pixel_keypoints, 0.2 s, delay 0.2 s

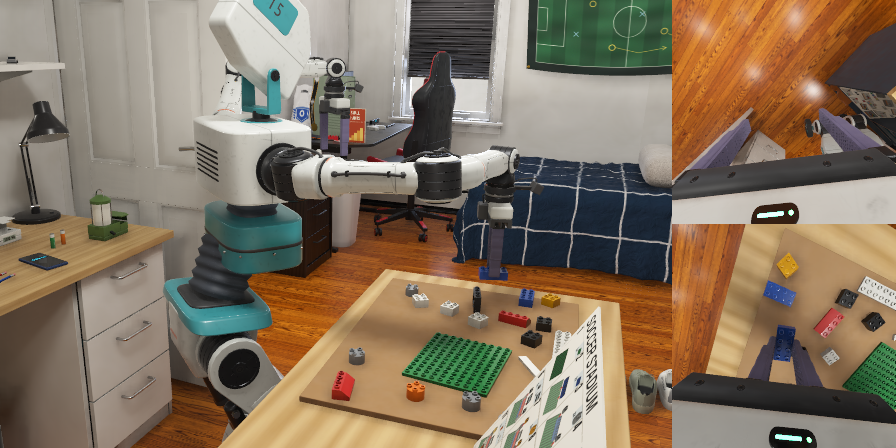R 368 105 1490, -1 96 28, -11 28 -95, 30. L -7 -247 2085, -1 96 28, 47 25 -85, 128. Base. Camera 610, 1 -96 -28

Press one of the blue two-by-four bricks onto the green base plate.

R659508446656583437652588457 L497332500 B500500500
